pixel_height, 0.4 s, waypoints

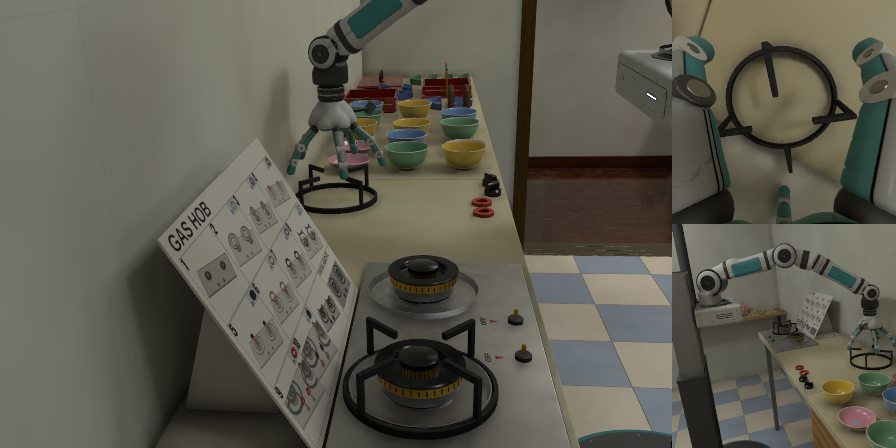R -22 439 1529, 0 100 -1, -43 -1 -90, 158, tips 0 -108 134, 102 -33 135, 63 87 135, -63 87 135, -102 -33 135. Base. Camera 521, -2 35 94, 100 4 0

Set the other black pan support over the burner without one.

R333166079501500500500t500500500i500500500m500499500r500500500l500500499 B500500500
